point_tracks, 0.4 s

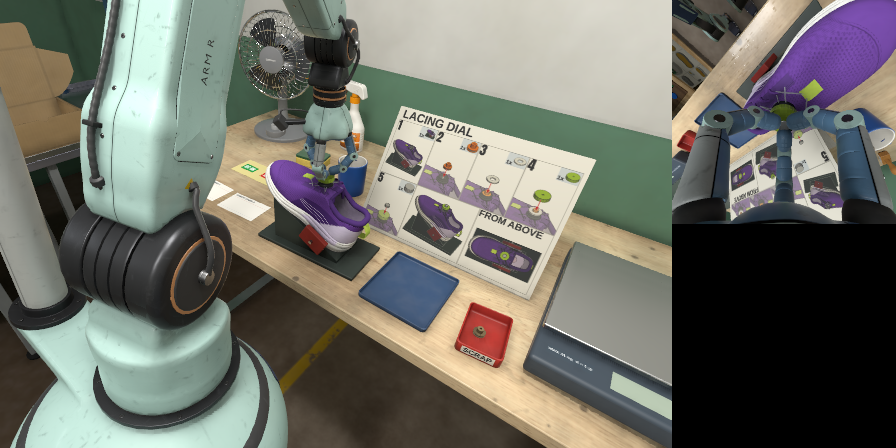R -20 -101 787, -5 81 59, 29 -55 78, 9, tips 0 -13 132, 11 6 132, -11 7 132. Base. Camera 572, 6 -80 -59
0: (327.5, 116.9, 0.716)
1: (322.9, 176.8, 0.776)
2: (327.3, 170.5, 0.798)
3: (0.000, -0.013, 0.132)
4: (0.011, 0.006, 0.132)
5: (-0.011, 0.007, 0.132)
base: (0.000, 0.000, 0.000)

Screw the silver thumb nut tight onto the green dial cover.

0: (327.4, 116.9, 0.716)
1: (320.6, 174.3, 0.784)
2: (329.7, 172.9, 0.791)
3: (0.000, -0.005, 0.127)
4: (0.001, 0.000, 0.125)
5: (0.000, 0.000, 0.124)
